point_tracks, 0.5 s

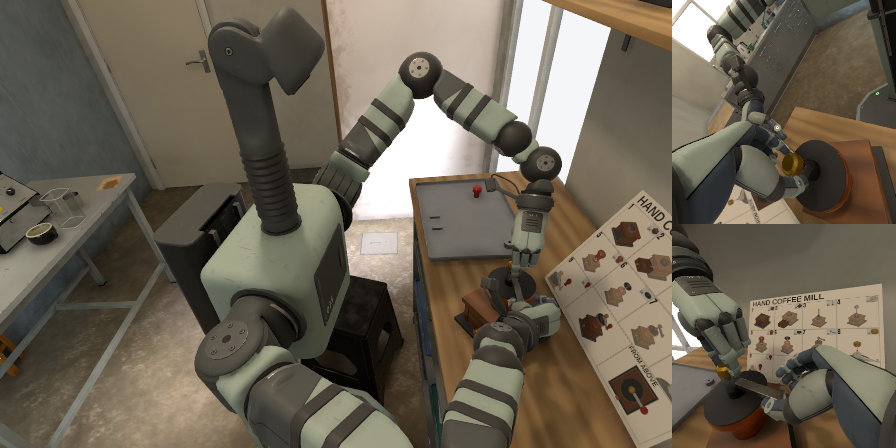R 363 148 718, 15 -10 98, 99 -5 -16, 30, tips 13 18 104, 18 61 105, 3 61 105, -10 61 102. L 363 82 761, 11 78 61, 36 -61 71, 21, tips 13 -15 104, 13 -62 105, 5 -36 62, -9 -34 55. Base. Camera 780, -12 -79 -61
0: (551.3, 323.6, 0.600)
1: (511.5, 300.8, 0.722)
2: (539.5, 300.4, 0.714)
3: (0.013, 0.018, 0.104)
4: (0.018, 0.061, 0.105)
5: (0.003, 0.061, 0.105)
6: (-0.010, 0.061, 0.102)
10: (526.2, 216.6, 0.687)
11: (514.7, 256.9, 0.775)
12: (514.2, 270.8, 0.746)
13: (0.013, -0.015, 0.104)
14: (0.013, -0.062, 0.105)
15: (0.005, -0.036, 0.062)
16: (-0.009, -0.034, 0.055)
base: (0.000, 0.000, 0.000)

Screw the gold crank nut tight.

0: (551.3, 323.8, 0.600)
1: (511.5, 300.9, 0.722)
2: (539.5, 300.5, 0.714)
6: (-0.010, 0.062, 0.102)
10: (526.5, 217.0, 0.687)
11: (505.5, 258.6, 0.775)
12: (524.0, 269.4, 0.747)
15: (0.005, -0.037, 0.062)
16: (-0.009, -0.034, 0.056)
